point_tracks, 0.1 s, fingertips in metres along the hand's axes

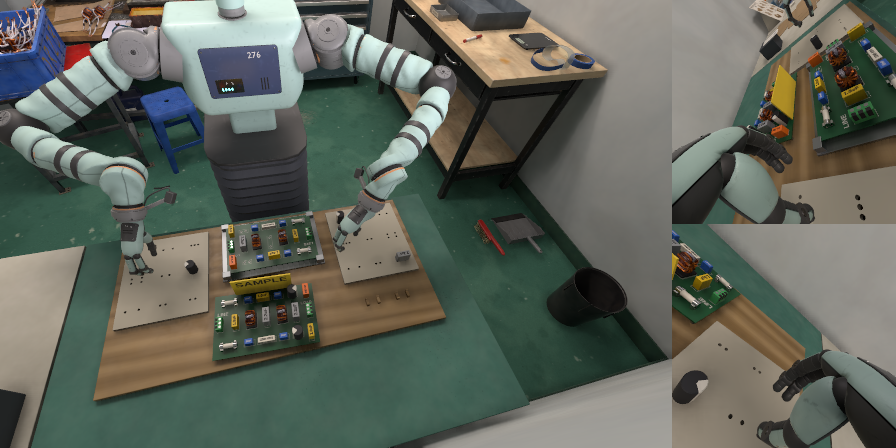R -442 88 731, -5 60 80, -2 80 -60, 33, tips 12 17 104, 21 62 106, 5 62 106. L 31 39 792, -4 59 80, 69 -57 45, 44, tips 12 -11 104, 20 -68 105, 6 -68 105. Base. Camera 757, 5 -60 -80
0: (123.6, 231.0, 0.635)
1: (153.0, 250.6, 0.747)
2: (144.6, 269.9, 0.715)
3 thumb: (0.012, 0.017, 0.104)
4 index: (0.021, 0.062, 0.106)
5 middle: (0.005, 0.062, 0.106)
10: (350.9, 208.8, 0.695)
11: (355.4, 231.0, 0.806)
12: (338.7, 245.6, 0.777)
13 thumb: (0.012, -0.011, 0.104)
14 index: (0.020, -0.068, 0.105)
15 middle: (0.006, -0.068, 0.105)
base: (0.000, 0.000, 0.000)

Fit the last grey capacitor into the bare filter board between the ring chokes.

0: (123.6, 231.0, 0.635)
1: (153.1, 250.6, 0.747)
2: (144.6, 270.0, 0.715)
4 index: (0.021, 0.061, 0.106)
10: (378.6, 212.9, 0.701)
11: (380.9, 236.3, 0.809)
12: (361.2, 247.1, 0.786)
14 index: (0.020, -0.067, 0.105)
